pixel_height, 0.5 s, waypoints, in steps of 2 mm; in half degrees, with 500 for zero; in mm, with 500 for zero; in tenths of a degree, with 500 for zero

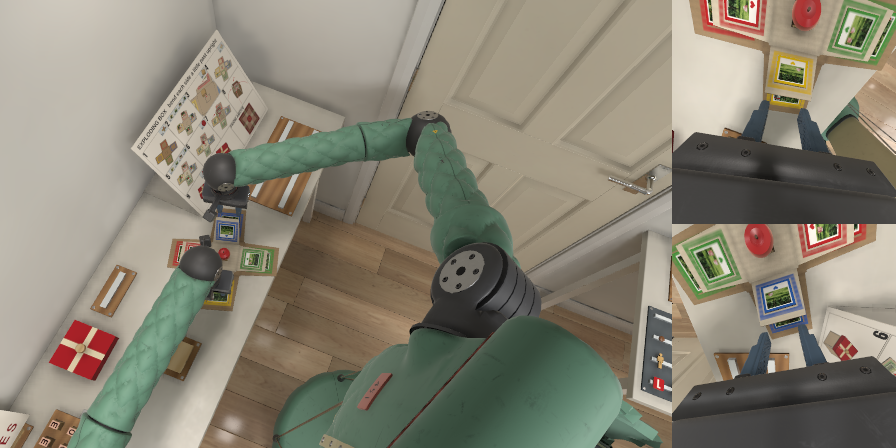R -146 1200 532, 0 100 -1, -99 0 12, 40. L -168 1201 309, 0 100 2, 99 0 -11, 41. Base. Camera 2076, 11 92 39, 99 -12 0

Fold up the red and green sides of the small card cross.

R253222445500573500536 L186272444500574500535 B500500500
